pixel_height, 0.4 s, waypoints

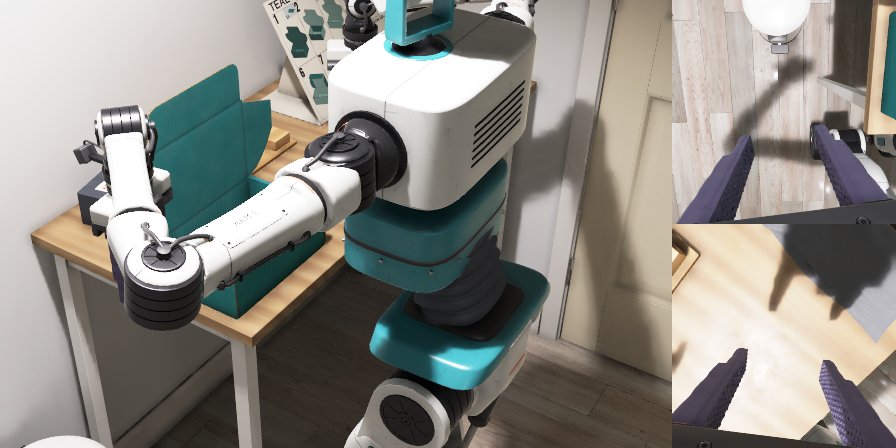R 47 984 1803, 0 100 0, 100 0 -1, 75. L -288 908 1158, 0 100 0, 45 1 89, 64. Base. Camera 1106, 0 57 82, 100 0 0

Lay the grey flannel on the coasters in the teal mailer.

R383106089500557500500 L142281198500500500500 B500500500
